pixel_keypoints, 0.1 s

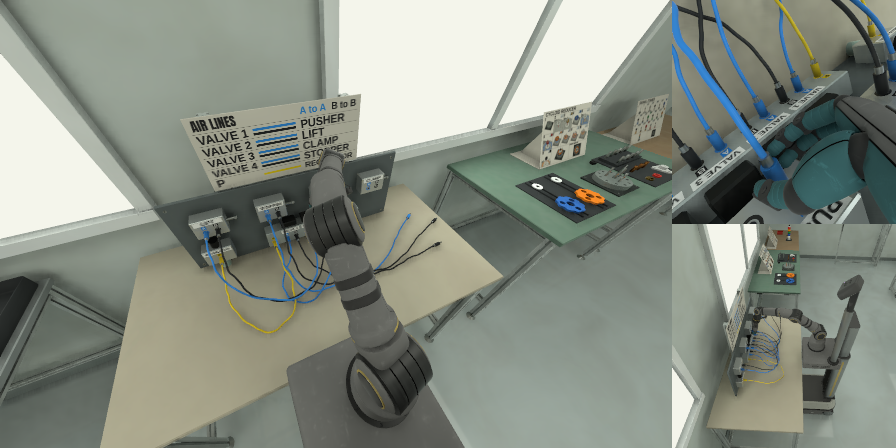R -44 -70 818, 25 19 95, -81 58 10, 21, tips 13 22 105, 20 56 106, 5 56 105. Base. Camera 759, 0 -69 -72

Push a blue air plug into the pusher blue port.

R476455500491466501483474499t500505500i500494500m500495500 B500500500
